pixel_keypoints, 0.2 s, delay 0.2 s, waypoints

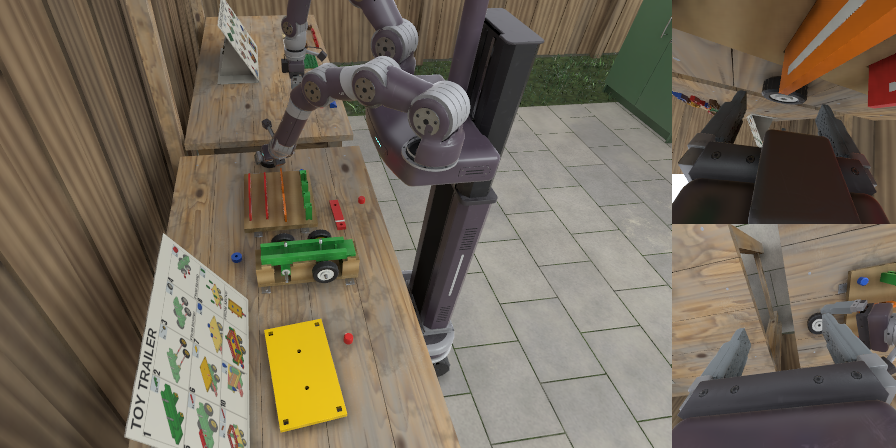R -134 -448 1497, -3 72 69, 15 69 -71, 94. L -223 -233 1523, -30 4 95, -92 25 -30, 94. Base. Camera 1693, 3 -72 -69

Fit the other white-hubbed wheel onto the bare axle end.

R459252500458292500461315500 L439391524419406522449397522 B500500500
